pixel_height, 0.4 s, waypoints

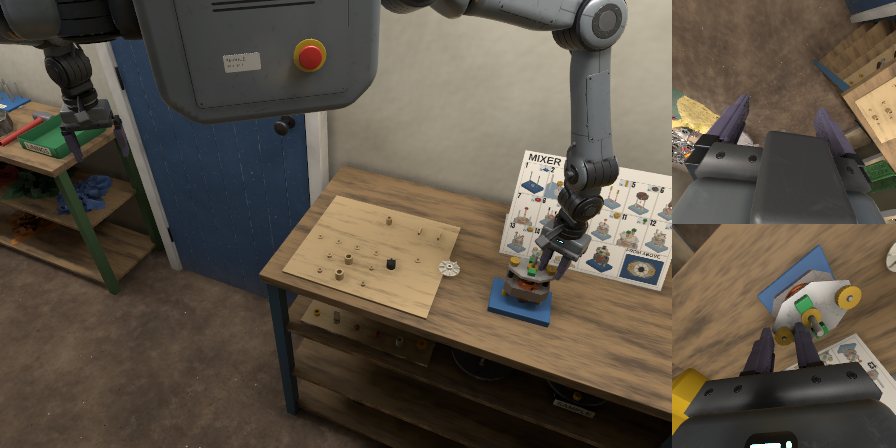R 507 846 801, -1 100 0, -69 0 73, 31. L -564 611 971, 0 100 0, 98 0 22, 94. Base. Camera 995, -1 66 76, 100 1 0

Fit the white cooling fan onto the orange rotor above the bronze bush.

R556246218500495500500 L101151385
